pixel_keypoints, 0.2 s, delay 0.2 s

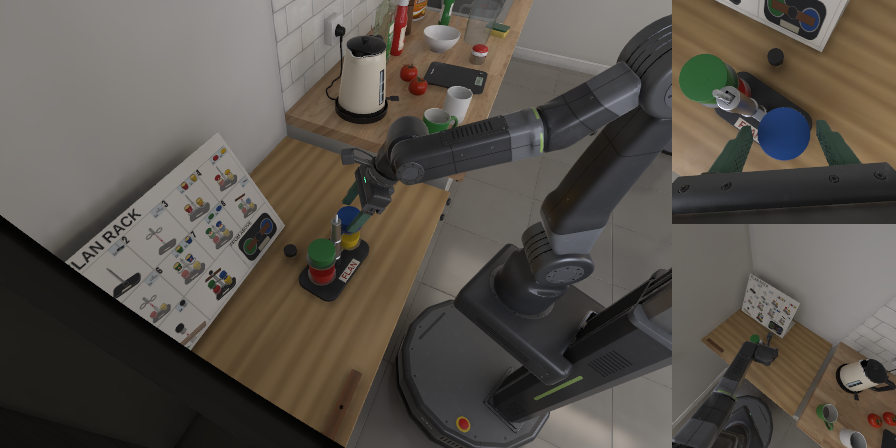R 33 -24 799, -46 58 67, -11 -78 61, 72. Camera 757, 2 -62 -78

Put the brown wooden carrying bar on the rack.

R552423444526497459520464441
